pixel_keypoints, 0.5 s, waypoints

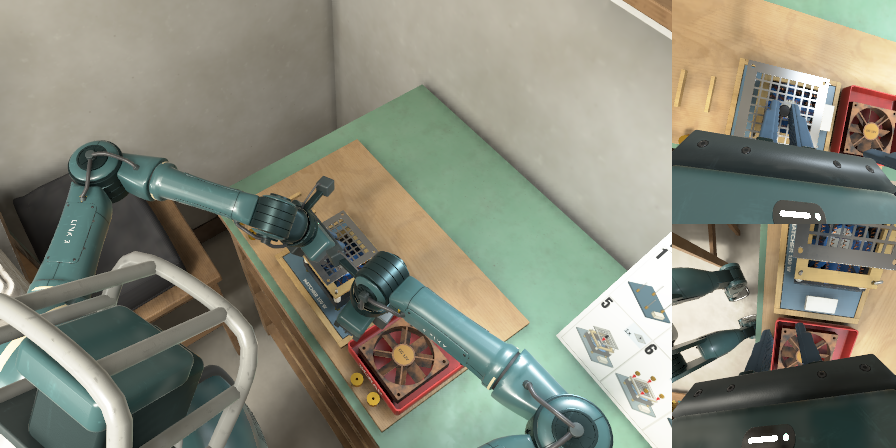R 36 166 985, -14 43 89, 58 -69 42, 33. L -4 34 1068, 45 21 87, 57 68 -46, 15. Base. Camera 1854, -3 -54 -84

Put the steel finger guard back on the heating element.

R525646482526709474515668479 L461517492497542495491531489 B500500500
